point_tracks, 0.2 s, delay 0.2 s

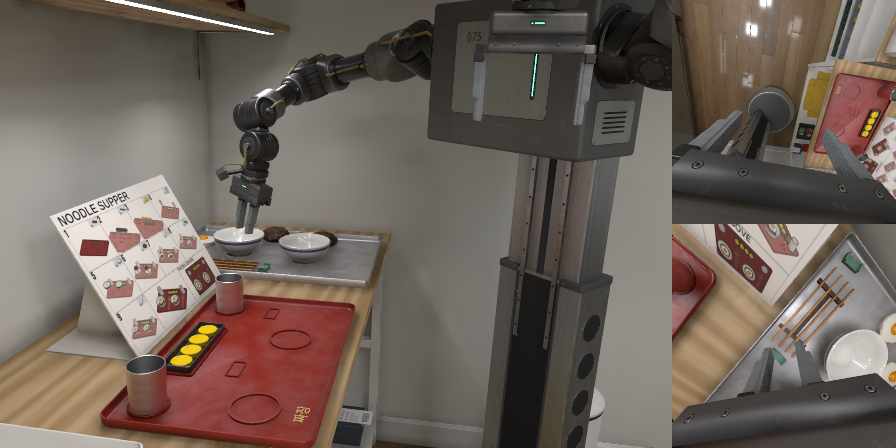R -232 6 1438, -22 94 27, -70 -35 63, 30. L 243 -141 721, -2 96 27, -97 -8 22, 110. Base. Camera 1324, 2 -96 -26
0: (251.9, 180.2, 1.405)
1: (249.4, 228.9, 1.422)
2: (237.6, 222.0, 1.454)
10: (536.6, 12.0, 0.689)
11: (473.2, 110.3, 0.735)
12: (580.1, 114.3, 0.707)
base: (0.000, 0.000, 0.000)

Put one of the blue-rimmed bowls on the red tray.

0: (255.7, 179.5, 1.487)
1: (255.1, 224.6, 1.518)
2: (244.4, 217.0, 1.549)
10: (536.5, 12.1, 0.689)
11: (473.2, 110.3, 0.735)
12: (580.1, 114.4, 0.706)
